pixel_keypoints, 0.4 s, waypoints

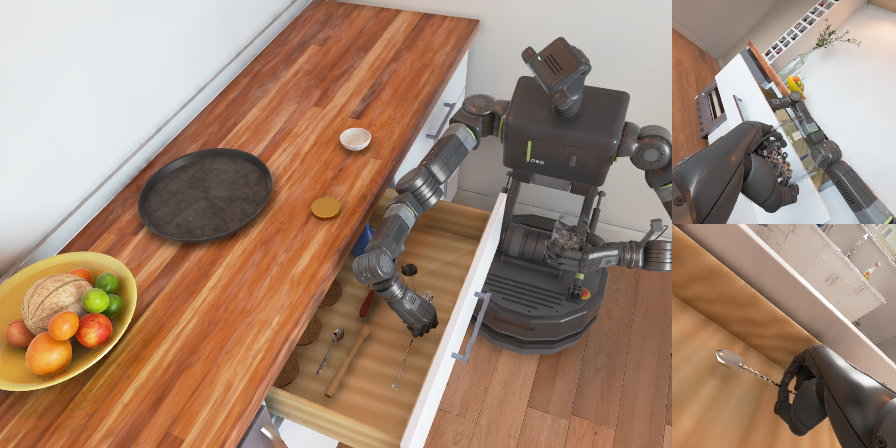R 198 251 1411, 8 70 71, 89 28 -37, 0, tips 18 39 106, 19 52 108, 6 44 66, -10 42 59, -21 40 53. L 532 28 1393, -70 -48 53, 71 -55 45, 51, tips 13 -15 123, 21 -86 124, 4 -77 126, -13 -83 121, -30 -87 110. Camera 1254, -9 -69 -71

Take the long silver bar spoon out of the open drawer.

R606559412599607420609615415t501503498i500496498m500500499r500500500l500500500 L768553499727506497714526502t507450482i499524498m501523493r501506500l503500500
